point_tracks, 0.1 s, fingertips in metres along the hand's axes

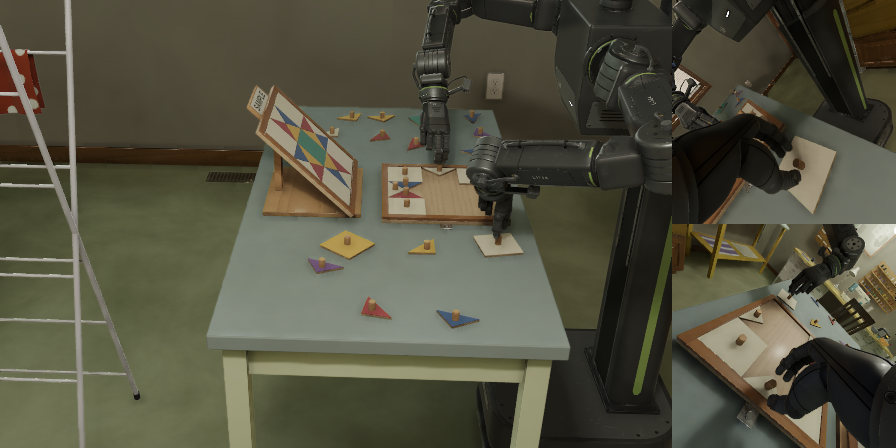R 229 -152 1836, 0 88 48, 0 48 -88, 25, tips 12 20 104, 20 58 105, 5 58 105, -8 34 54, -18 33 49. L 307 8 1560, 0 87 48, -35 45 -82, 25, tips 13 -21 104, 20 -58 105, 5 -58 105, -8 -34 55, -18 -33 50. Base. Camera 797, 0 -88 -48
0: (441.6, 103.1, 1.778)
1: (437.0, 150.1, 1.856)
2: (439.3, 158.5, 1.816)
3 thumb: (0.012, 0.020, 0.104)
4 index: (0.020, 0.058, 0.105)
5 middle: (0.005, 0.058, 0.105)
6 ring: (-0.008, 0.034, 0.054)
7 little: (-0.018, 0.033, 0.049)
10: (504.0, 169.4, 1.502)
11: (495.5, 232.6, 1.542)
12: (500.1, 221.7, 1.579)
13 thumb: (0.013, -0.021, 0.104)
14 index: (0.020, -0.058, 0.105)
15 middle: (0.005, -0.058, 0.105)
16 ring: (-0.008, -0.034, 0.055)
17 little: (-0.018, -0.033, 0.050)
base: (0.000, 0.000, 0.000)

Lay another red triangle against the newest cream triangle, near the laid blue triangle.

0: (435.3, 92.6, 1.810)
1: (432.1, 139.2, 1.888)
2: (432.1, 147.2, 1.849)
6 ring: (-0.008, 0.034, 0.055)
10: (504.0, 169.4, 1.503)
11: (495.6, 232.6, 1.542)
12: (500.1, 221.8, 1.579)
13 thumb: (0.013, -0.020, 0.104)
17 little: (-0.017, -0.033, 0.050)
